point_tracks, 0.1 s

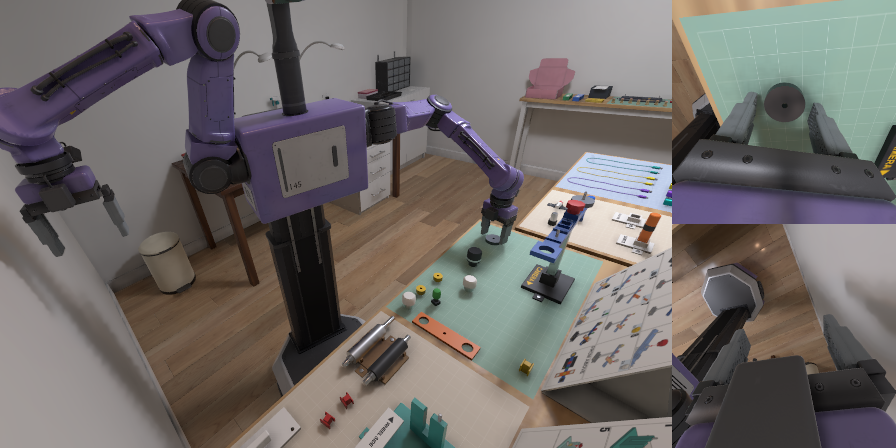R -448 24 578, 10 84 53, -87 33 -36, 94. L 540 38 1077, 9 84 53, 48 43 -77, 64. Base. Camera 682, -10 -84 -53
0: (52.9, 176.0, 0.514)
1: (124.9, 226.1, 0.598)
2: (53.0, 247.3, 0.557)
10: (499.6, 203.3, 1.014)
11: (503.8, 239.9, 1.045)
12: (482.7, 228.6, 1.110)
base: (0.000, 0.000, 0.000)

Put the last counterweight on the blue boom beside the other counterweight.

0: (52.9, 175.9, 0.514)
1: (124.9, 226.1, 0.598)
2: (53.0, 247.3, 0.557)
10: (499.1, 206.3, 1.020)
11: (503.5, 242.6, 1.051)
12: (482.4, 231.3, 1.116)
